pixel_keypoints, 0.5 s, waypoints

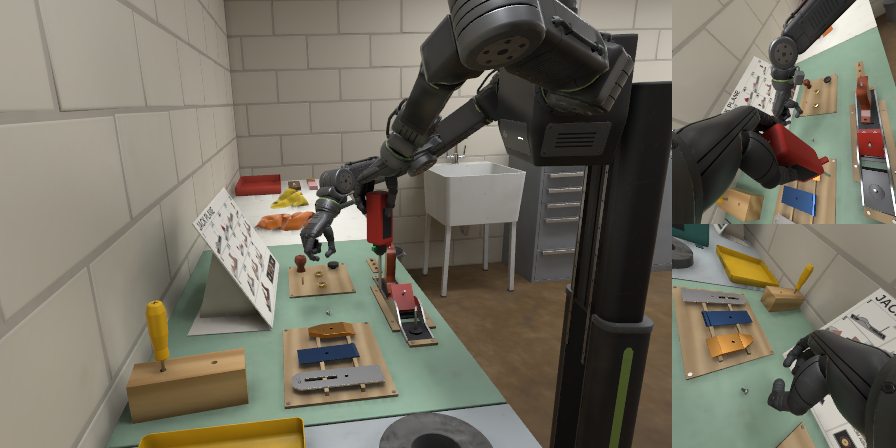R -33 87 1072, 16 98 14, -73 21 -65, 10, tips 15 23 91, 15 56 92, 5 36 63, -8 34 56, -18 33 50. L 91 -30 918, 5 96 28, 73 15 -66, 35, tips 6 -15 104, 19 -61 105, 5 -63 106, -10 -62 103, -24 -58 92. Base. Camera 1357, -3 -96 -27

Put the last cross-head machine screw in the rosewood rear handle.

R481539518494606522483614517t500500500i500500500m500500500r500500500l500500500 L541389500550477505535474495t508457481i498524491m500515495r501506499l500500500 B500500500
